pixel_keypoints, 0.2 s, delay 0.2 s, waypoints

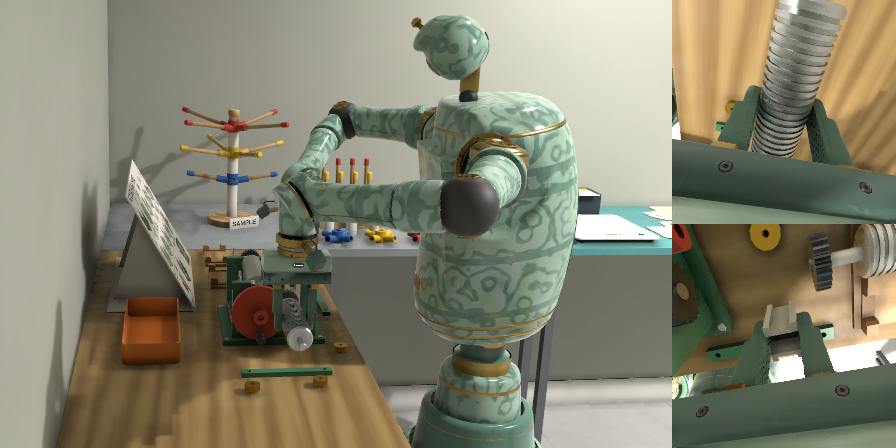R -91 104 2151, -5 97 24, -18 -25 95, 25. L -71 163 1534, -5 97 25, -98 -1 -19, 41. Base. Camera 708, 5 -97 -25

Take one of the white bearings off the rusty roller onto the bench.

R463516509462592511460586506 L460540500443643501471643499 B500500500
